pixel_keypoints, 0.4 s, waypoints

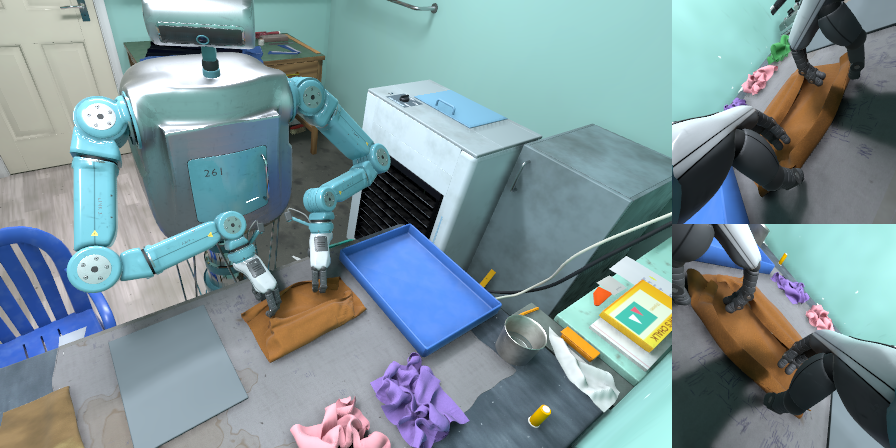R -181 201 974, -6 79 61, 69 47 -54, 43, tips 15 18 124, 21 76 126, 4 76 125. L -55 155 1048, -8 79 61, -18 -61 77, 42, tips 15 -19 124, 22 -75 125, 4 -76 125. Base. Camera 814, 9 -77 -64

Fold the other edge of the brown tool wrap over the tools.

R426570507423609504435629509t500500500i500500500m500500500 L482536505478572508481600502t500500500i499500500m500500500 B500500500
